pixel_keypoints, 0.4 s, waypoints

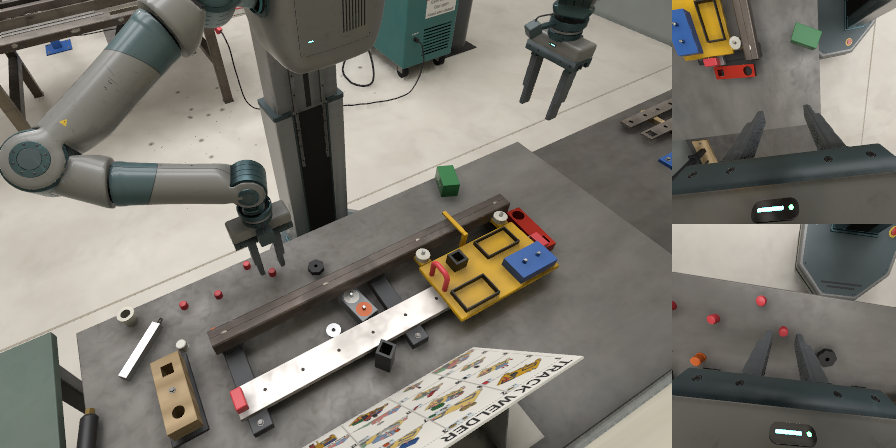R -152 94 976, 5 66 75, 88 -38 27, 39. L 471 -276 970, 5 65 76, -48 -65 59, 69. Base. Camera 835, -5 -65 -76

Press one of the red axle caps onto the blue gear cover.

R426521524424575523447561523 L717249500 B500500500
